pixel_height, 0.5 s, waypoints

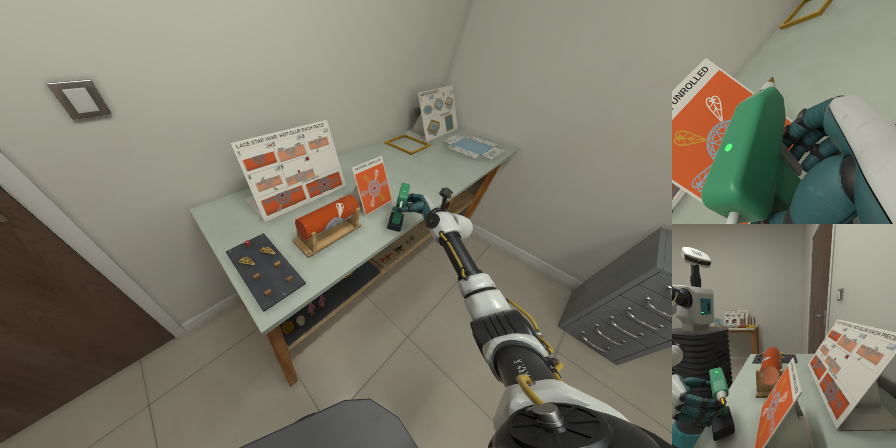R 252 496 659, -81 34 47, 51 4 86, 55, tips 15 5 124, 21 76 125, 4 74 126, -12 72 122, -28 90 109. Base. Camera 594, 2 68 73, 100 -3 0

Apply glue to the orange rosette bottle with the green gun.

R400201103500500500482t500507500i500496500m500498499r500498500l500500500 B500500500
